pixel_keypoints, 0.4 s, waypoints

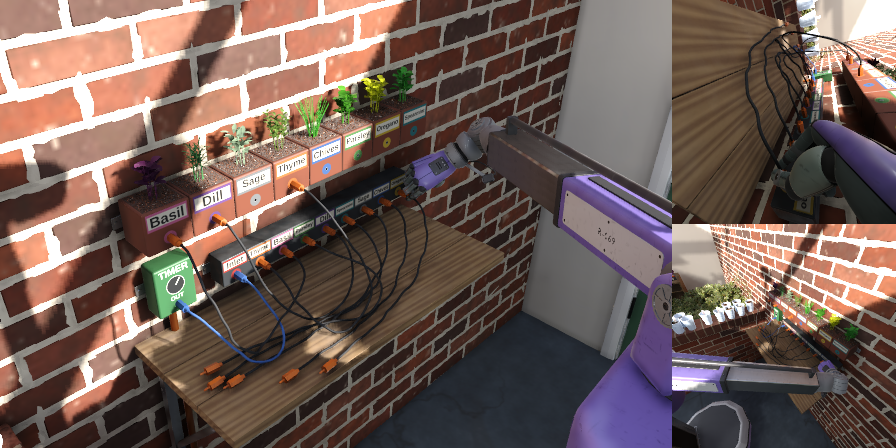R 190 -71 1617, -40 42 81, -76 34 -55, 0, tips 17 43 122, 16 59 122, 6 37 84, -8 30 74, -17 31 64. Base. Camera 878, 0 -85 -53

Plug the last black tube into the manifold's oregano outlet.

R599418503577451504569456501t501520492i503485496m500498495r500498494l501499495 B500500500
